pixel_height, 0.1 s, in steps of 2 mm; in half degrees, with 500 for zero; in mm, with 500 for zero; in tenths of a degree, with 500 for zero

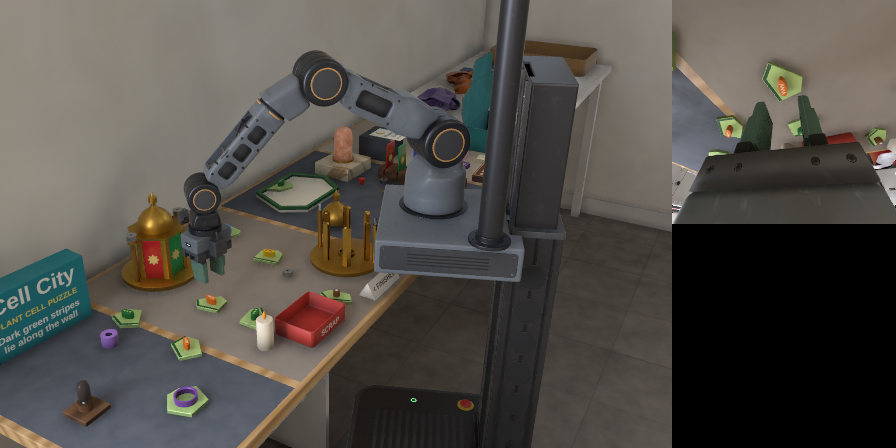R -276 805 1374, 0 100 0, 66 0 76, 35. Base. Camera 1693, 0 45 89, 100 0 0

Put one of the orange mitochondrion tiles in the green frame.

R208279435500496500500
